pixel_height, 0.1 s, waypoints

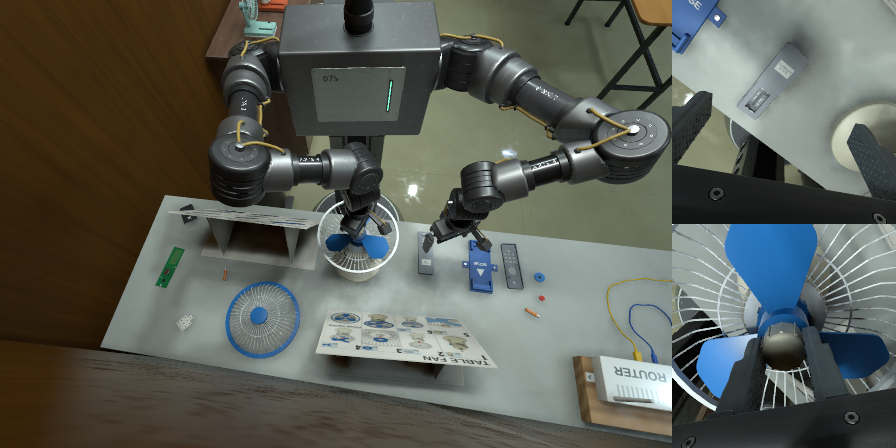R 22 836 380, 0 100 0, -53 0 -85, 31. L 266 862 353, 0 100 -1, -93 -1 -37, 110. Base. Camera 1095, -4 90 43, 100 5 0

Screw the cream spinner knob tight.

R357228260500528500491 L444239233501500500500 B501500501
